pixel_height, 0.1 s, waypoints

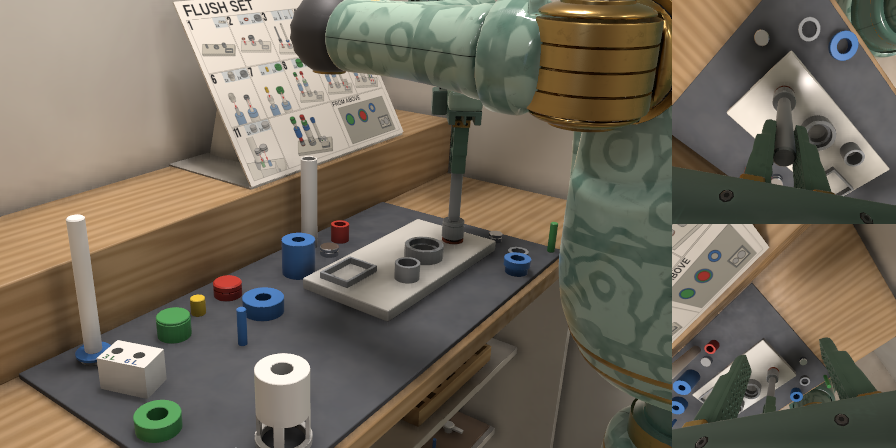R 181 184 1250, 0 100 0, 91 0 42, 68. L 190 325 1051, 0 100 0, -8 0 -100, 17. Base. Camera 483, 0 38 93, 100 -1 0

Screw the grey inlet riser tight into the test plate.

R440048299500500500500 L456163156500597501483 B500500500
